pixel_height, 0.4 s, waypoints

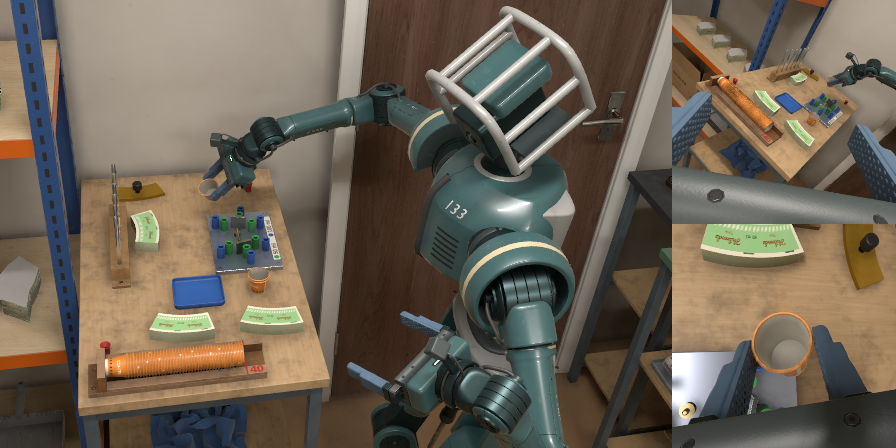R -211 1161 1697, -61 79 10, -34 -37 86, 45. L 132 892 919, -70 20 69, 66 -20 73, 110. Base. Camera 1287, 4 59 80, 100 -7 0

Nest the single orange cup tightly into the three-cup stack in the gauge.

R217209141519453488499 L382344395 B500500500
